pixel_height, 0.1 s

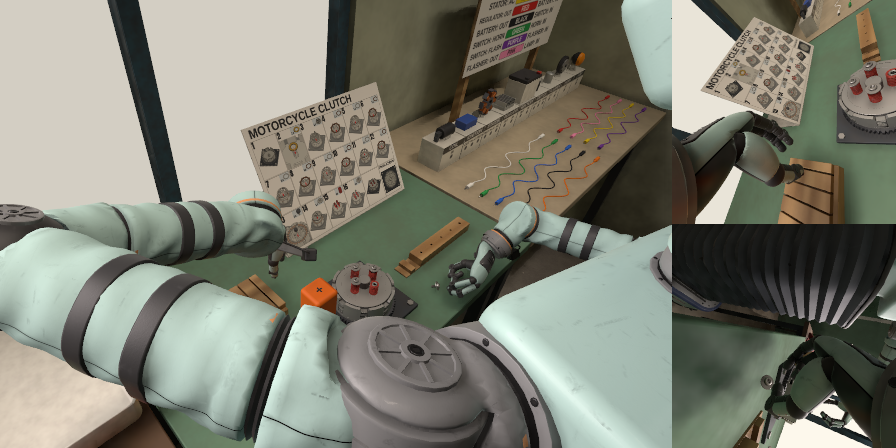R 278 683 621, -73 65 18, -24 0 -97, 13, tips 14 21 90, 14 58 92, 5 36 62. L -75 558 535, 0 100 0, -1 0 -100, 28, tips 13 -19 104, 20 -59 106, 6 -59 105. Base. Camera 709, 4 65 76, 100 -6 0

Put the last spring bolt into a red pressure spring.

R445281025499498500501t500499500i500501500m500500500 L275263151500500500501t500501500m500500500 B500500500
